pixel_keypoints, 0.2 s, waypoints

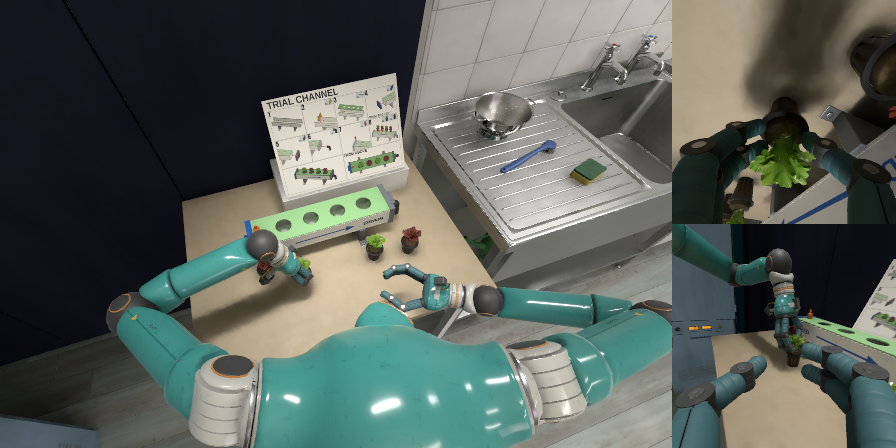R 131 153 845, -97 -13 19, 20 -87 45, 34, tips 0 -26 145, 12 25 146, -12 25 147. L -104 136 973, 27 38 89, -66 -60 45, 33, tips 0 26 146, 12 -26 147, -12 -23 147. Base. Camera 933, -2 -59 -81

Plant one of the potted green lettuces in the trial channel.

R599601500549602502552576498t500500499i500499500m500500500 L447550498459561495467574502t500497499i500504499m500501499 B500500500
